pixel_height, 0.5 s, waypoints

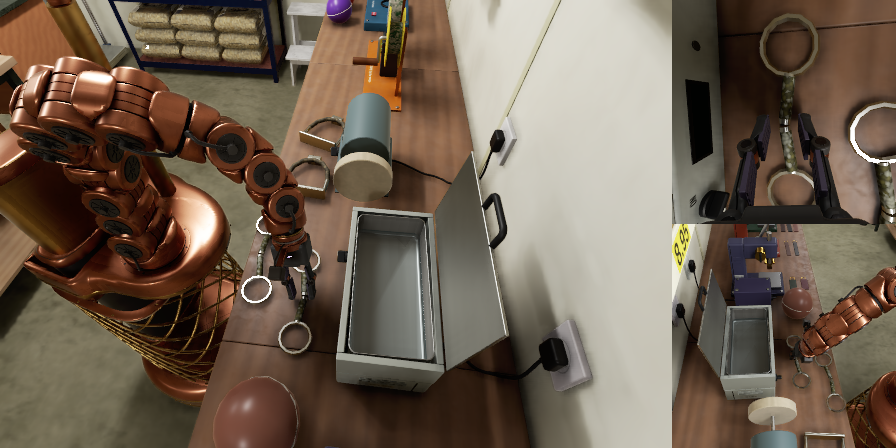R -74 681 337, 13 91 -39, -98 17 7, 32. Camera 714, 0 80 61, 100 0 0

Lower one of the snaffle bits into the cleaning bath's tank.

R302295022500500499500
